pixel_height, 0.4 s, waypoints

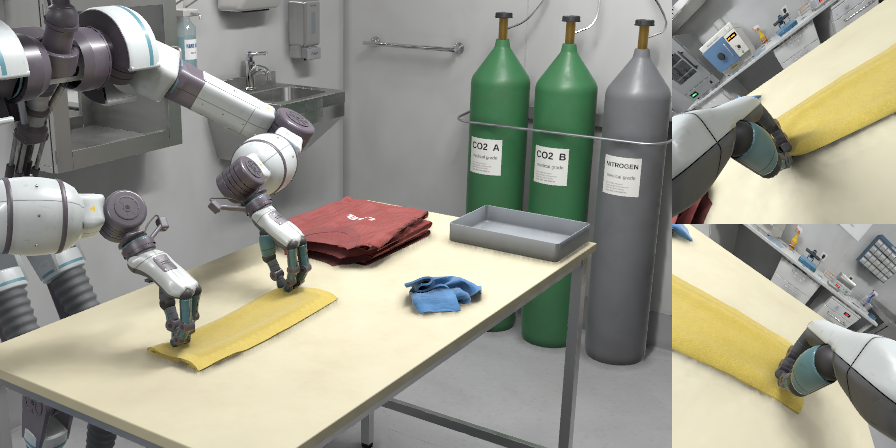R -297 735 1684, 3 100 -2, 79 -4 -62, 0, tips 19 53 152, 30 63 155, 6 61 154. L -109 739 1978, 8 100 -5, -84 9 53, 0, tips 21 -46 153, 29 -68 154, 6 -64 154. Base. Camera 764, 0 29 96, 100 0 0

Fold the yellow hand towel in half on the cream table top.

R180335026499500500500t504514494i500488495m500497498 L285283021500500500500t502485495i500509497m500505498 B500500500
